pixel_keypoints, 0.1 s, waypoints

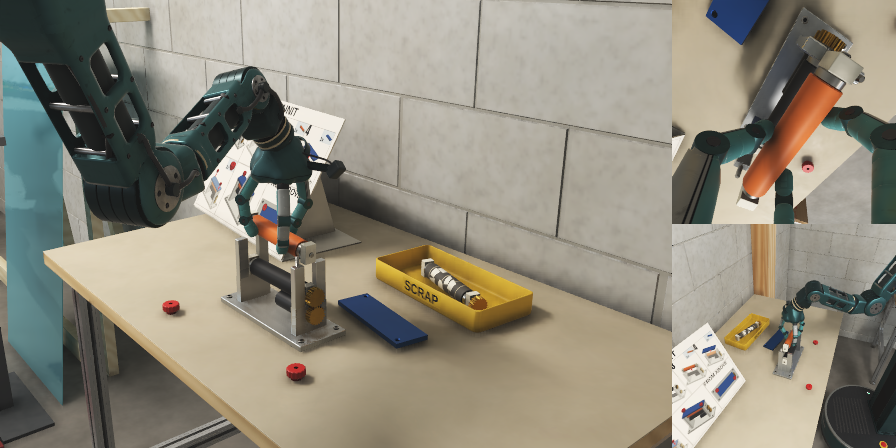R -90 14 1177, -5 92 38, -77 21 -60, 56, tips 0 -19 155, 39 23 153, -39 23 153. Base. Camera 552, 0 -94 -33

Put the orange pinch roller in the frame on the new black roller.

R444416503458517499427530507t500511496i494496499m506497499 B500500500
